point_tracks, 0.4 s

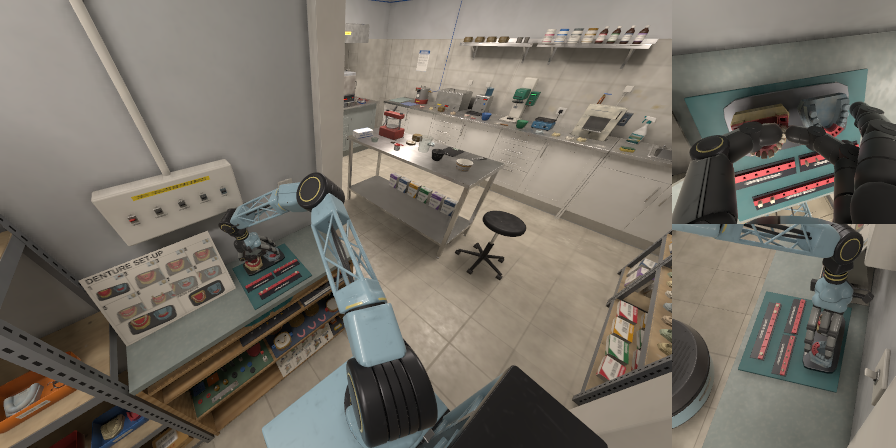R -398 166 1143, 12 64 76, 87 -43 23, 3, tips 0 -14 158, 30 94 176, 0 12 160, -30 94 176. Camera 914, 0 -77 -64
0: (247.0, 242.0, 1.052)
1: (254.7, 256.6, 1.140)
2: (259.0, 254.5, 1.145)
3: (0.000, -0.014, 0.158)
4: (0.030, 0.094, 0.176)
5: (0.000, 0.012, 0.160)
6: (-0.030, 0.094, 0.176)

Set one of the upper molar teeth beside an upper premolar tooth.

0: (247.4, 242.4, 1.054)
1: (255.3, 256.8, 1.142)
2: (259.1, 255.0, 1.147)
3: (0.000, -0.011, 0.156)
4: (0.030, 0.094, 0.177)
5: (0.000, 0.007, 0.158)
